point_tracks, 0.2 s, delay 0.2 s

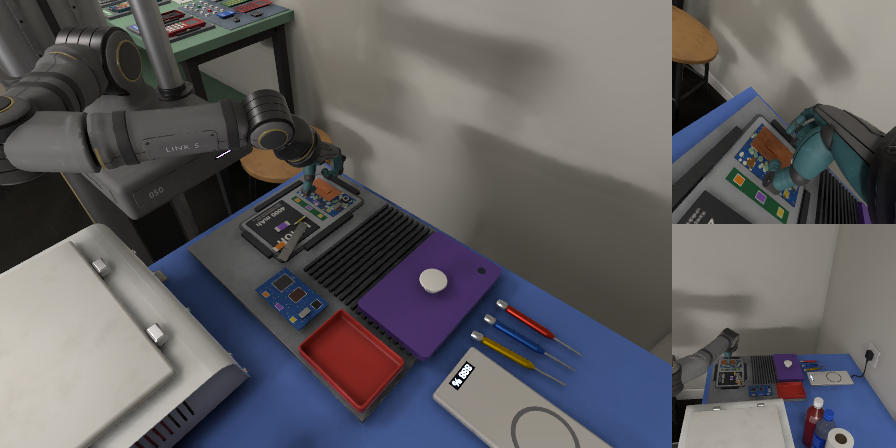R -21 -71 734, 4 70 71, 70 -53 48, 28, tips 13 11 90, 13 67 92, 5 37 62. Base. Camera 501, -3 -70 -71
0: (319.3, 127.2, 0.648)
1: (314.0, 190.5, 0.722)
2: (332.6, 177.9, 0.745)
3: (0.013, 0.011, 0.090)
4: (0.013, 0.067, 0.092)
5: (0.005, 0.037, 0.062)
base: (0.000, 0.000, 0.000)

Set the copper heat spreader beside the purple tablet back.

0: (318.8, 134.8, 0.657)
1: (313.4, 196.7, 0.731)
2: (332.1, 183.9, 0.754)
3: (0.013, 0.011, 0.091)
base: (0.000, 0.000, -0.001)
